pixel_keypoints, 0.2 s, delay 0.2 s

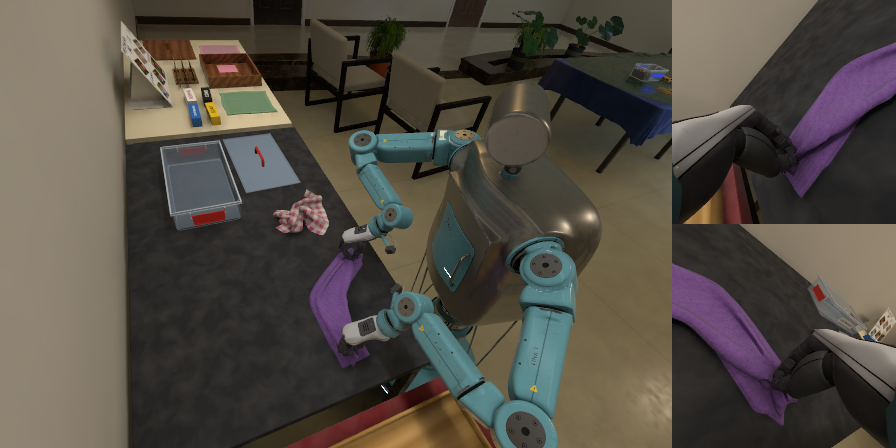R 46 103 1091, -11 71 70, -97 -23 8, 0, tips 16 40 124, 19 51 124, 6 52 126. L 42 315 870, -12 71 70, 98 -4 21, 0, tips 14 -38 124, 22 -51 125, 4 -54 125. Base. Camera 850, 12 -71 -69

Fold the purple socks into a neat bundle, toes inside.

R519506498523549496503541499t499476500i501526501m499525499 L523646498528679504503684492t501522500i498474500m500477500 B500500500
